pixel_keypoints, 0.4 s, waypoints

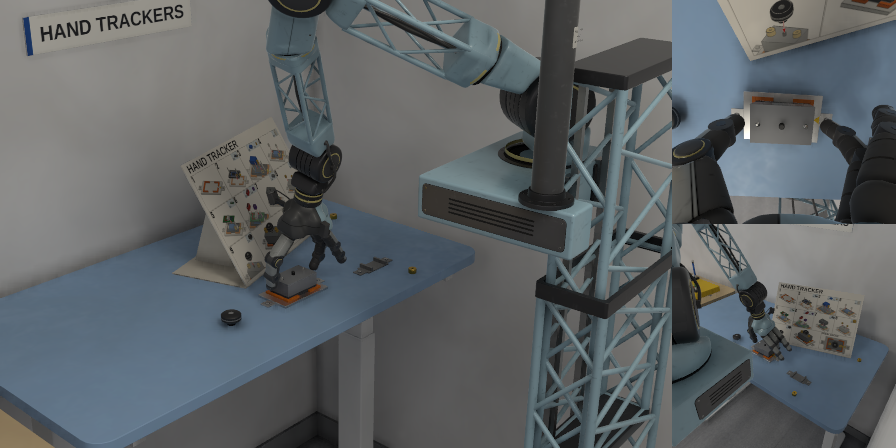R -89 100 2117, -17 84 51, 67 -28 69, 105, tips 0 -67 176, 30 116 164, 0 62 178, -30 117 163. Base. Camera 1791, 0 -93 -38

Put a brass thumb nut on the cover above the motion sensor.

R467486497439569498477544496t500503500i500508493m500500500r500508493
